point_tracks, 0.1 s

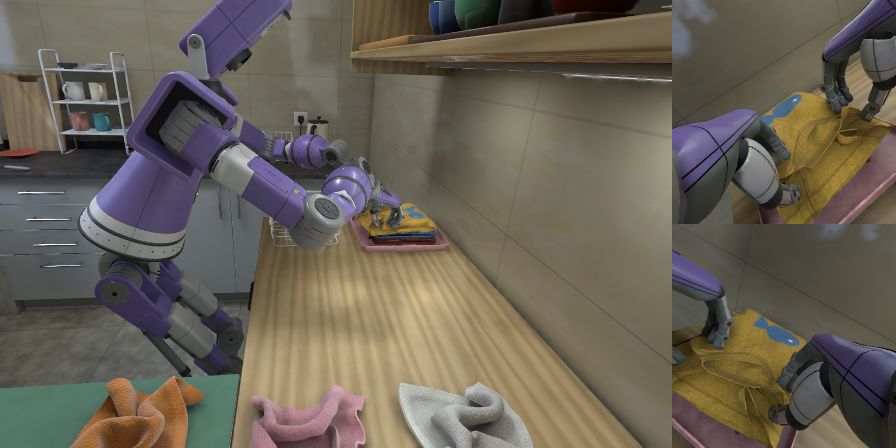R 147 -5 1196, 0 82 58, 95 -17 25, 26, tips 15 26 125, 21 67 125, 4 67 125, -12 68 122. L 119 -52 1316, 8 97 24, -99 5 11, 34, tips 15 -22 124, 21 -72 125, 4 -72 125, -12 -72 121. Base. Camera 528, 4 -92 -38
0: (386.0, 187.3, 1.127)
1: (376.0, 222.5, 1.191)
2: (389.7, 220.0, 1.202)
3: (0.015, 0.026, 0.125)
4: (0.021, 0.067, 0.125)
5: (0.004, 0.067, 0.125)
6: (-0.012, 0.068, 0.122)
10: (368.0, 172.2, 1.287)
11: (362.0, 208.0, 1.319)
12: (378.1, 207.2, 1.313)
13: (0.015, -0.022, 0.124)
14: (0.021, -0.072, 0.125)
15: (0.004, -0.072, 0.125)
16: (-0.012, -0.072, 0.121)
base: (0.000, 0.000, 0.000)

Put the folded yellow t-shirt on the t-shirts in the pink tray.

0: (386.0, 187.2, 1.127)
1: (377.3, 222.2, 1.191)
2: (388.5, 220.2, 1.201)
3: (0.015, 0.032, 0.124)
4: (0.021, 0.063, 0.125)
5: (0.004, 0.063, 0.125)
6: (-0.012, 0.062, 0.122)
10: (368.6, 172.5, 1.287)
11: (363.1, 208.2, 1.319)
12: (376.8, 207.6, 1.314)
13: (0.015, -0.027, 0.124)
14: (0.021, -0.067, 0.125)
15: (0.004, -0.068, 0.125)
16: (-0.012, -0.067, 0.121)
